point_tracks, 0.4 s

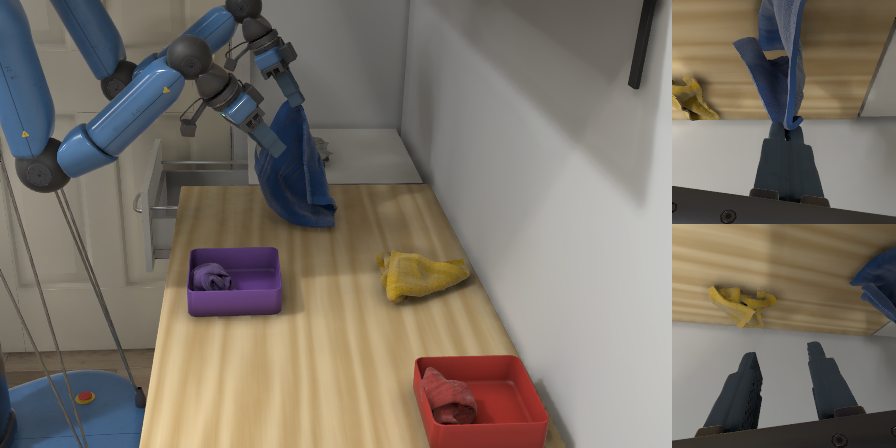R -119 -145 1532, 57 60 56, -47 -33 82, 41. L -85 -268 1802, 47 82 34, 15 -45 88, 3. Base. Camera 1590, 3 -90 -43
0: (228.0, 98.5, 1.464)
1: (276.9, 147.8, 1.506)
2: (263.3, 139.3, 1.557)
10: (267.6, 48.7, 1.762)
11: (296.3, 96.6, 1.812)
12: (294.3, 100.0, 1.792)
base: (0.000, 0.000, 0.000)

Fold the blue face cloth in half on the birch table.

0: (237.0, 107.7, 1.475)
1: (282.8, 153.8, 1.537)
2: (260.4, 146.5, 1.580)
10: (257.3, 46.7, 1.763)
11: (286.6, 94.5, 1.812)
12: (284.7, 97.5, 1.794)
base: (0.000, 0.000, 0.001)
